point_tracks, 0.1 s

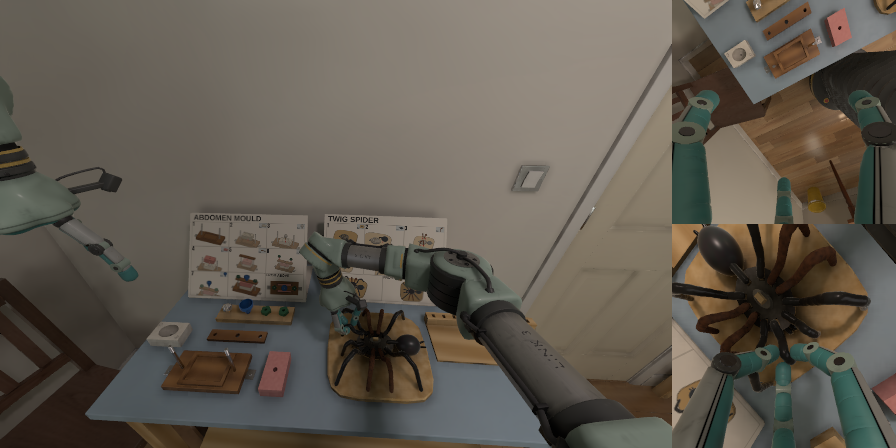R 32 269 609, 29 87 39, -93 35 -9, 13, tips 0 -14 146, 14 8 147, -12 6 146. L -394 73 336, 0 87 50, 100 1 -1, 142, tips 0 82 147, 71 -41 147, -71 -41 147. Base. Camera 627, 0 -87 -50
0: (334.1, 288.6, 0.562)
1: (352.4, 319.7, 0.610)
2: (341.1, 324.4, 0.608)
3: (0.000, -0.014, 0.146)
4: (0.014, 0.008, 0.147)
5: (-0.012, 0.006, 0.146)
10: (16.4, 197.8, 0.277)
11: (126.2, 272.1, 0.336)
12: (19.2, 271.2, 0.337)
13: (0.000, 0.082, 0.147)
14: (0.071, -0.041, 0.147)
15: (-0.071, -0.041, 0.147)
base: (0.000, 0.000, 0.000)

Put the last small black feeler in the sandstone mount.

0: (334.7, 289.0, 0.561)
1: (350.8, 321.0, 0.609)
2: (343.8, 323.8, 0.608)
3: (0.000, -0.012, 0.146)
4: (0.010, 0.006, 0.145)
5: (-0.011, 0.006, 0.146)
10: (16.8, 197.8, 0.277)
11: (126.3, 272.1, 0.336)
12: (19.4, 271.1, 0.337)
